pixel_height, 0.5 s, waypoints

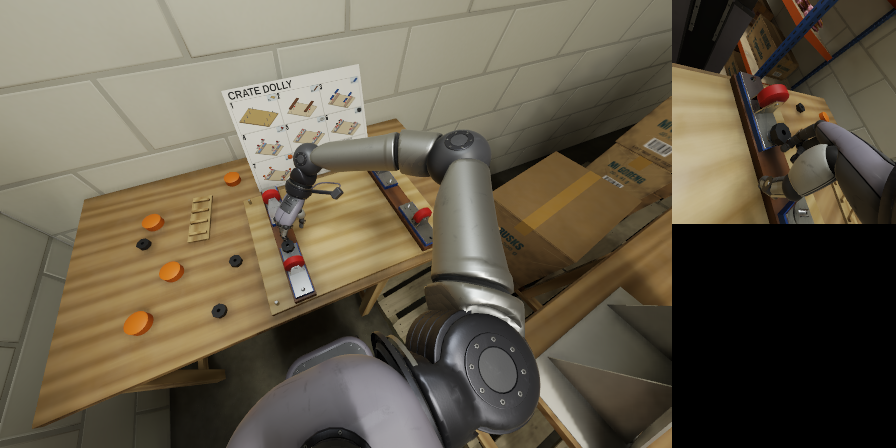R -111 523 310, -1 100 0, -62 0 -79, 26, tips 13 13 104, 11 67 105, 6 36 62, -8 34 55. Base. Head -23 57. Camera 593, 0 84 54, 100 0 0

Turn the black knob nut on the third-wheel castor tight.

R298242069500499499498t500500500i503497501m500500500r500500500 B500500500
